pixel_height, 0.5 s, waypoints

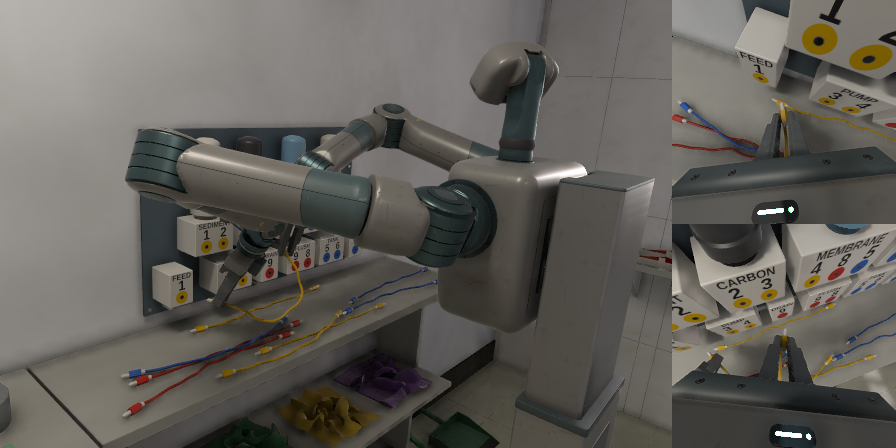R -100 396 1266, -24 86 45, 93 7 36, 14. L -240 492 1155, -44 86 28, 28 -17 95, 14. Camera 590, 2 25 97, 100 -6 0

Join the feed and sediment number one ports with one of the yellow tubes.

R234249214499458503486 L200301106505540498486
